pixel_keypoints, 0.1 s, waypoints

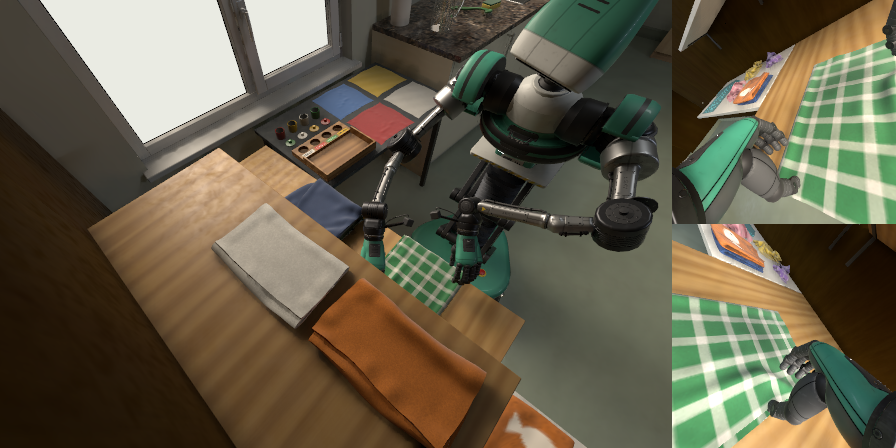R 131 169 978, 3 67 74, -6 74 -67, 49, tips 15 15 125, 21 79 125, 4 79 125, -13 79 122, -27 81 109. L 381 153 977, 1 68 74, 7 -73 67, 49, tips 15 -15 124, 21 -79 125, 4 -79 125, -12 -79 122, -28 -81 110. Base. Camera 949, -6 -58 -81

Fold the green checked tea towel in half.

R547528512543554505544579501t500500500i500500500m500500500r500500500l500500500 L632530501616554499620583487t500500500i500500500m500500500r500501500l500501500 B500500500
